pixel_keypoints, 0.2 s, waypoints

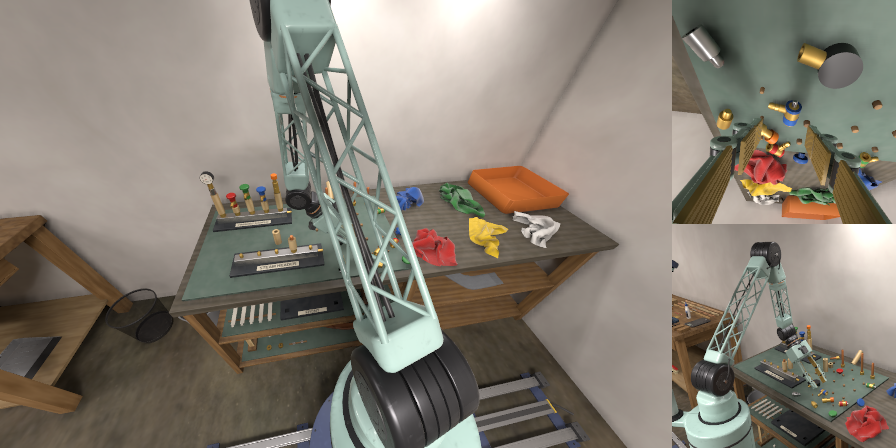R 90 55 960, 64 47 61, -18 -68 71, 66. Base. Head -45 41. Camera 766, 0 -75 -66

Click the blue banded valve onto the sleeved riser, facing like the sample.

R499502509520533498515509509 B500500500 E500500
